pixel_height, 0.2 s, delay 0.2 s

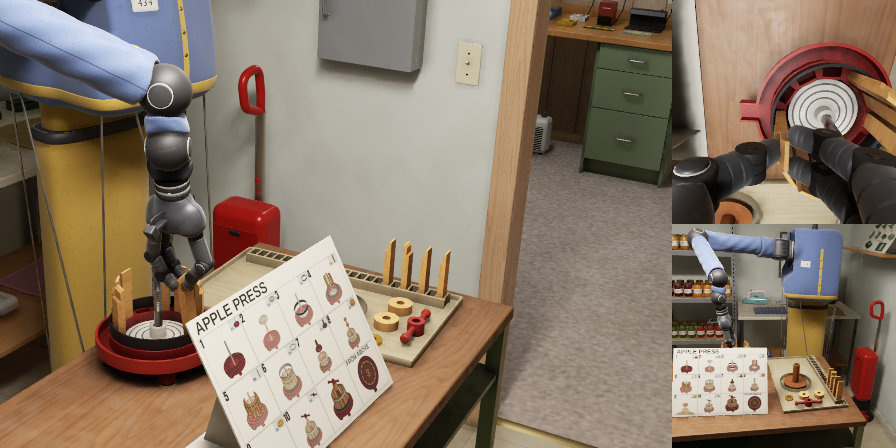R -241 752 1571, 5 98 18, -89 -4 46, 3, tips 0 -13 176, 15 12 178, -15 13 177. Camera 948, 2 37 93, 100 -5 0

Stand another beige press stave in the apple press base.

R182278193500500499497t500510496i500491496m500492497
